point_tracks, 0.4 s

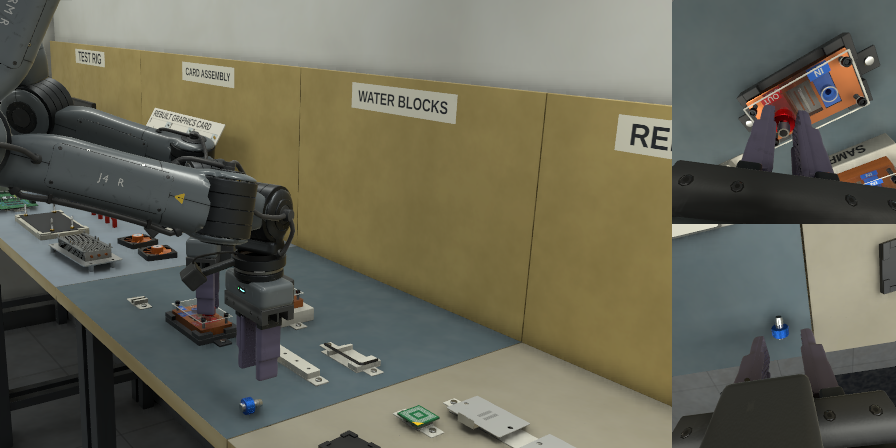R -104 185 1003, -4 97 25, 60 22 -77, 34. L -214 133 1265, -3 97 24, 6 -24 97, 20. Base. Camera 505, 3 -97 -25
0: (257.7, 276.2, 0.974)
1: (246.3, 355.1, 1.024)
2: (267.6, 369.9, 0.982)
10: (206.5, 233.5, 1.236)
11: (209.7, 298.8, 1.284)
12: (204.2, 307.0, 1.245)
base: (0.000, 0.000, 0.000)

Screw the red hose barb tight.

0: (258.4, 276.0, 0.974)
1: (247.0, 355.0, 1.024)
2: (268.3, 369.7, 0.982)
10: (207.0, 233.1, 1.234)
11: (213.6, 301.5, 1.269)
12: (202.4, 303.5, 1.259)
